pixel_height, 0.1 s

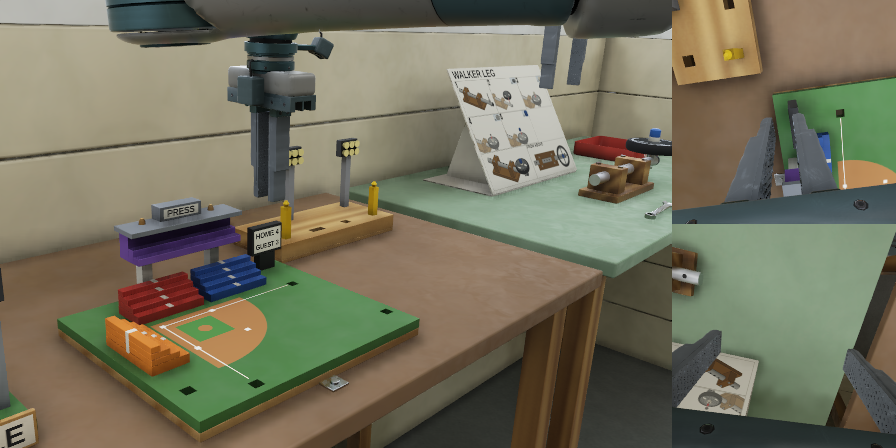R 439 100 1321, 0 100 0, -63 0 -78, 128. L -84 236 916, 0 100 1, 72 1 -69, 20. Base. Camera 367, 1 29 96, 100 -4 0

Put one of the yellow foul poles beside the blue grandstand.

R560080266 L281173141499501500508 B500500500
